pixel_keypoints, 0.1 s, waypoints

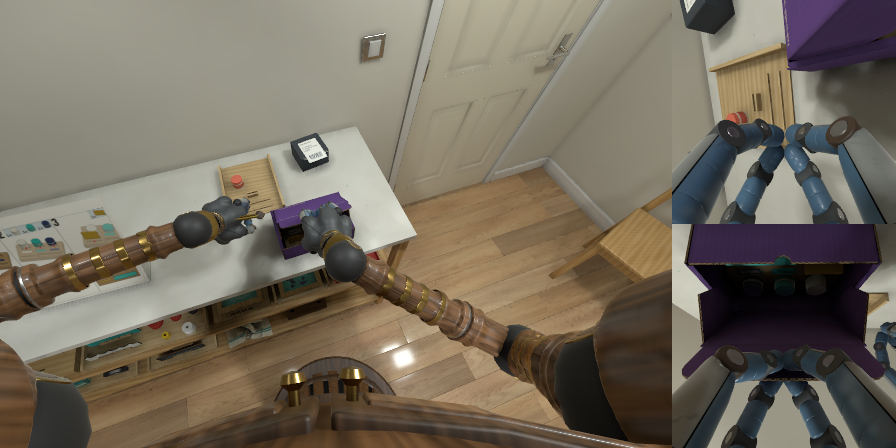R -55 -18 844, -26 -33 91, -81 -44 -39, 4, tips 0 -12 178, 11 -1 178, -1 12 178, -13 1 178. L -298 -27 936, 7 -14 99, 81 58 3, 10, tips 0 16 177, 13 0 177, 0 -13 177, -13 0 177. Base. Camera 920, 0 -52 -85

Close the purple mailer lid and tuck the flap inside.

R490512502482491499477487503t500509494i484502490m502485491r514499492 L390477515412480512402469514t500501502i503500502m500496502r496499502 B500500500
